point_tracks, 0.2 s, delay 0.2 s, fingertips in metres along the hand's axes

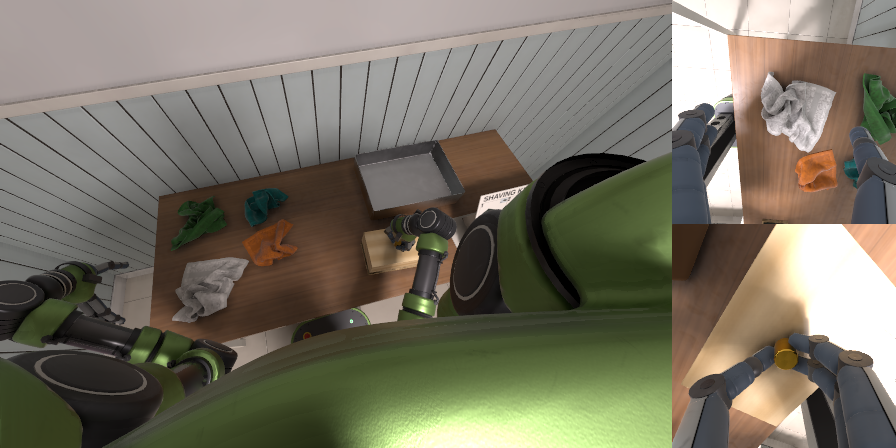R 218 67 860, 3 46 89, 79 53 -30, 10, tips 0 -15 144, 12 13 146, -12 11 146. L -568 178 631, 0 43 90, -23 -88 42, 126, tips 0 75 145, 12 -74 147, -12 -74 147. Base. Camera 935, 0 -43 -90
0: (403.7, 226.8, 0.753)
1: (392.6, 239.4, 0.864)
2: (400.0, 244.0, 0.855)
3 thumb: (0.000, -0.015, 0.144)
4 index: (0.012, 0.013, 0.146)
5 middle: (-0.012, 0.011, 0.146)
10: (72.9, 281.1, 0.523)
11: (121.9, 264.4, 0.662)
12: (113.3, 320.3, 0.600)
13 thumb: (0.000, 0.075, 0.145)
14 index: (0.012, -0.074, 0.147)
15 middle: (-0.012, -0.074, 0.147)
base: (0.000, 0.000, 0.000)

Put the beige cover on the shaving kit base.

0: (403.4, 227.3, 0.756)
1: (393.7, 240.6, 0.866)
2: (398.5, 243.7, 0.860)
3 thumb: (0.000, 0.011, 0.131)
4 index: (0.012, -0.013, 0.132)
5 middle: (-0.012, -0.012, 0.134)
10: (72.7, 281.2, 0.522)
11: (121.8, 264.5, 0.661)
12: (113.2, 320.4, 0.600)
